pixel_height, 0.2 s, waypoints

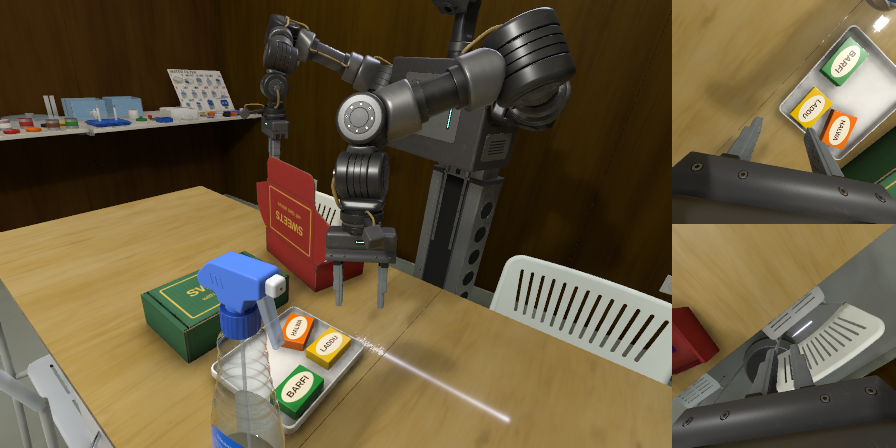R -171 276 1054, 0 100 0, -46 0 89, 18. L 65 355 479, 6 98 -19, -99 8 11, 58. Base. Camera 457, 3 42 91, 100 -7 0

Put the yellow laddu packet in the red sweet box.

R273158182500500500500 L331322060522558501500 B500500500
